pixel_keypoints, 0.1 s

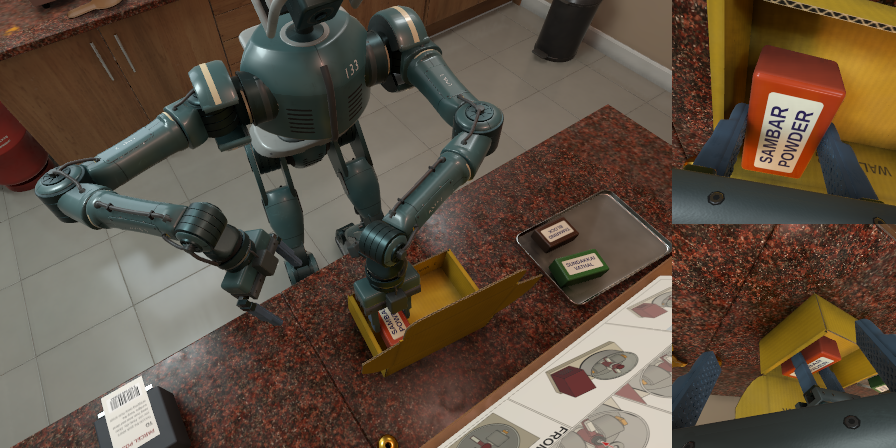R -94 121 749, 53 56 64, 24 -82 52, 110. L 106 184 794, 15 73 67, 91 -36 19, 54. Base. Camera 849, -5 -55 -84

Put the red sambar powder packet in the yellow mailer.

R405547500436648498459549502 L549589533568635529537656531 B500500500
